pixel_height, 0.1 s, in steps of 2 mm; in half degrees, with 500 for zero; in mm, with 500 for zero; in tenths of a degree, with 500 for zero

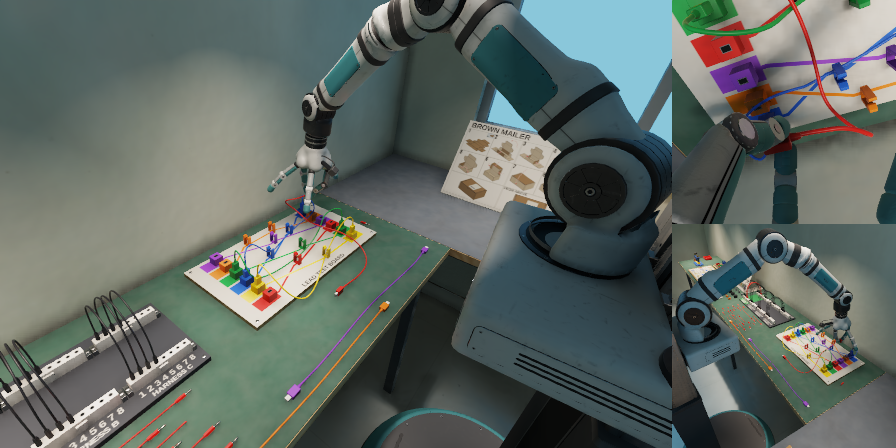R -44 468 905, -6 100 6, -94 -8 34, 77, tips 0 -6 146, 111 -36 129, 69 94 130, -9 14 148, -110 -36 130. Base. Camera 1367, 4 54 84, 100 -7 0

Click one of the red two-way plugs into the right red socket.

R317193441500502500485t500505497i501501500m500500499r503495498l499500499 B500500500
